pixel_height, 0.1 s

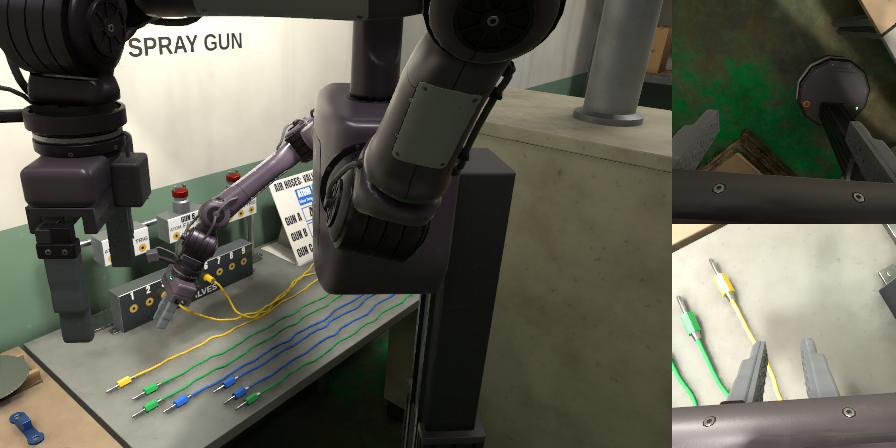R -392 746 1125, -45 87 -22, -44 0 90, 28. L -190 242 413, 0 100 0, -7 0 100, 110. Base. Camera 846, 1 40 92, 100 -3 0

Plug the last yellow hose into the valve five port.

R151327099500482500500 L101285605500500500500 B500500500
